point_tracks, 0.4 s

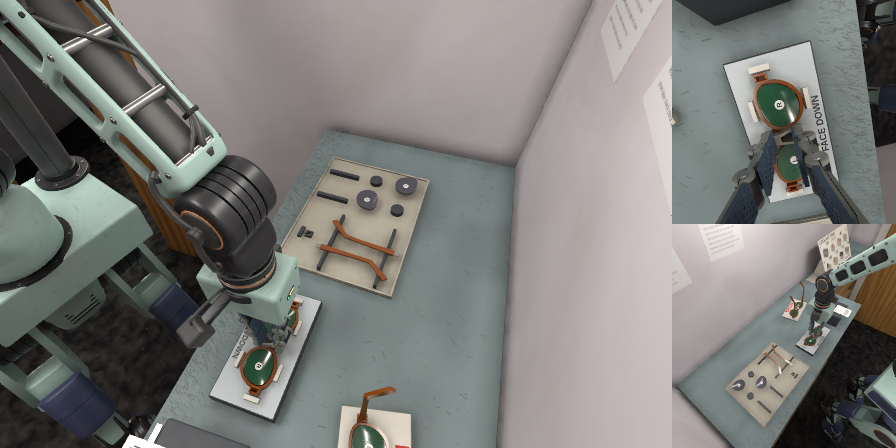R -96 162 556, 0 64 77, -95 -24 20, 21. Camera 1460, -1 -64 -77
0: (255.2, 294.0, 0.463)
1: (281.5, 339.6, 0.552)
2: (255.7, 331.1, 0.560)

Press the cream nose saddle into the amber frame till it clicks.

0: (255.9, 295.9, 0.467)
1: (279.2, 340.0, 0.556)
2: (259.0, 333.3, 0.563)
